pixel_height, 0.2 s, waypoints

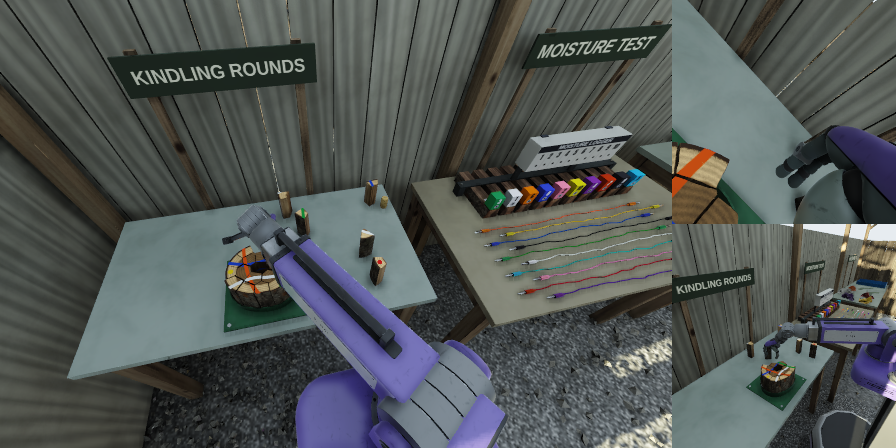R -230 707 525, 8 100 -2, -31 4 95, 57, tips 15 12 122, 24 84 123, 6 84 123, -9 31 78, -18 32 70. Base. Head -12 50. Camera 874, 0 77 64, 100 0 0

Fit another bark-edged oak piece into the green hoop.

R275228166501479503501t500500500i500500500m500500500r500500499l500500501 B500500500
